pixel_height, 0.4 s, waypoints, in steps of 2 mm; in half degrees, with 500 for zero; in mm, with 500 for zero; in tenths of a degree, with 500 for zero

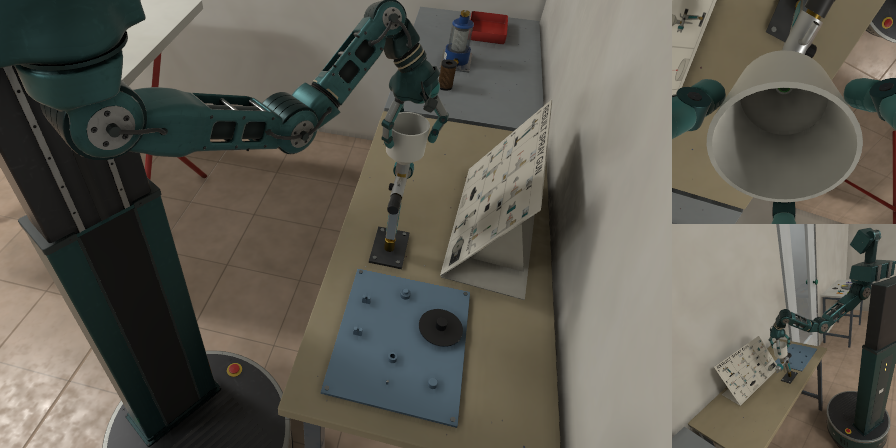R 165 637 926, 0 100 0, -96 0 30, 88, tips 0 -52 152, 46 27 152, -45 26 153. Base. Camera 1735, 1 70 71, 100 -2 0

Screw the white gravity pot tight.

R407131549500458499480t500506500i496497500m504498500 B500500500
